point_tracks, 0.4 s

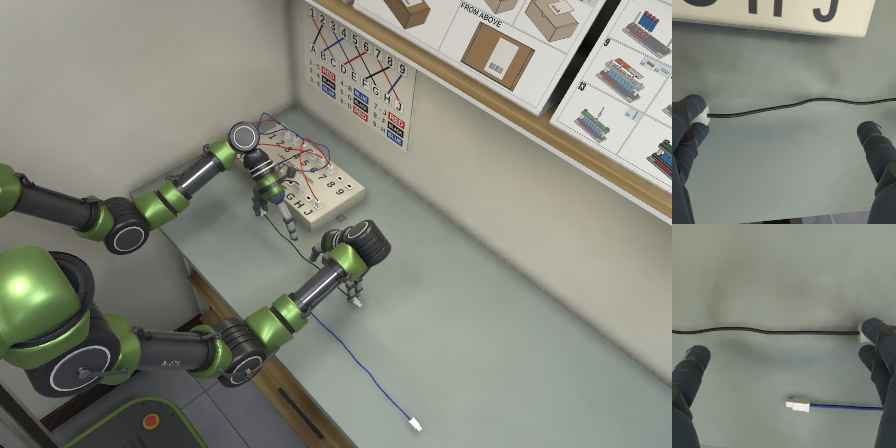R -6 123 1450, -10 57 81, 70 62 -35, 122, tips 0 -70 146, 12 69 147, -12 69 146. L -150 -6 1539, 9 73 68, 65 47 -60, 122, tips 0 70 146, 12 -69 146, -12 -69 147. Base. Camera 1218, 0 -65 -76
0: (337.7, 247.6, 1.352)
1: (312.2, 255.7, 1.475)
2: (353.8, 294.4, 1.425)
3: (0.000, -0.070, 0.146)
4: (0.012, 0.069, 0.147)
5: (-0.012, 0.069, 0.146)
10: (267.9, 184.2, 1.458)
11: (293.0, 234.3, 1.497)
12: (259.9, 207.9, 1.581)
13: (0.000, 0.070, 0.146)
14: (0.012, -0.069, 0.146)
15: (-0.012, -0.069, 0.147)
base: (0.000, 0.000, 0.000)

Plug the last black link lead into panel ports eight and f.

0: (337.8, 249.4, 1.357)
1: (312.2, 257.2, 1.480)
2: (353.8, 296.0, 1.430)
10: (268.0, 184.2, 1.458)
11: (292.9, 234.3, 1.497)
12: (259.9, 207.9, 1.581)
13: (0.000, 0.069, 0.146)
14: (0.012, -0.068, 0.147)
15: (-0.012, -0.069, 0.146)
